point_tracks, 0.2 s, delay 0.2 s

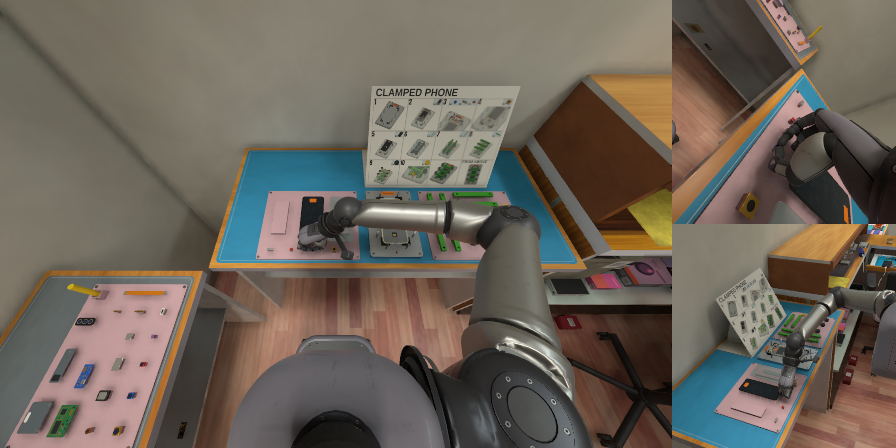R -69 74 649, -1 51 86, -100 -1 0, 0, tips 15 30 91, 16 45 92, 5 36 59, -8 34 53. Base. Head 0 59. Camera 602, 0 -52 -86
0: (306.9, 228.0, 0.546)
1: (314.6, 248.6, 0.649)
2: (307.7, 248.5, 0.649)
3: (0.015, 0.030, 0.091)
4: (0.016, 0.045, 0.092)
5: (0.005, 0.036, 0.059)
6: (-0.008, 0.034, 0.053)
base: (0.000, 0.000, 0.000)
head: (0.002, 1.029)

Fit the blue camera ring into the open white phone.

0: (306.6, 226.7, 0.542)
1: (314.5, 247.6, 0.645)
2: (307.4, 247.6, 0.645)
3: (0.015, 0.033, 0.090)
4: (0.017, 0.043, 0.091)
6: (-0.008, 0.035, 0.053)
